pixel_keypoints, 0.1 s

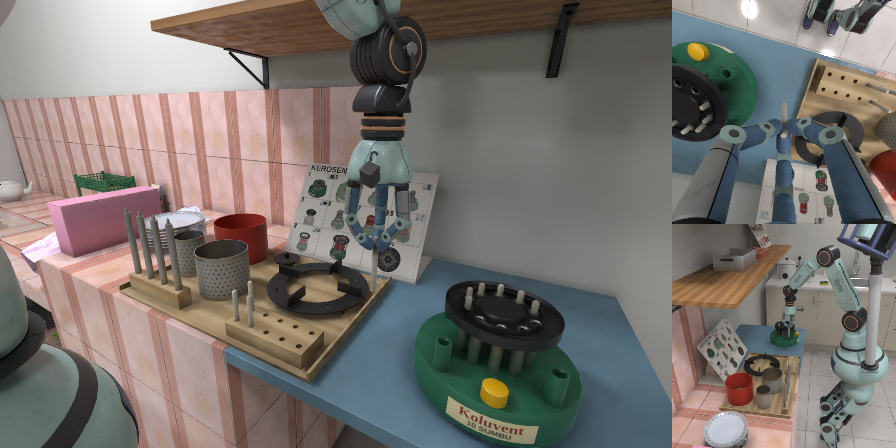R 61 25 480, -1 95 32, -70 -24 67, 4, tips 0 -11 146, 9 5 146, -8 5 146. Base. Camera 406, 1 -95 -32

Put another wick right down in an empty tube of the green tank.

R580397451579525455568519452t500506497i491495495m509495494 B500500500
